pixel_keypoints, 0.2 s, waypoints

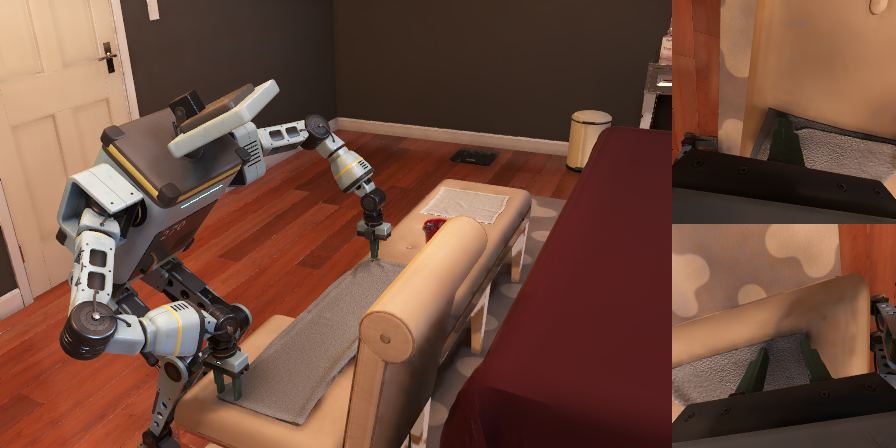R -269 422 1609, 3 90 43, -86 -19 48, 44. L 135 108 2260, 4 91 42, 88 16 -44, 0. Camera 1546, -4 -91 -42

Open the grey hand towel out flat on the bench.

L535498501539546500532543502
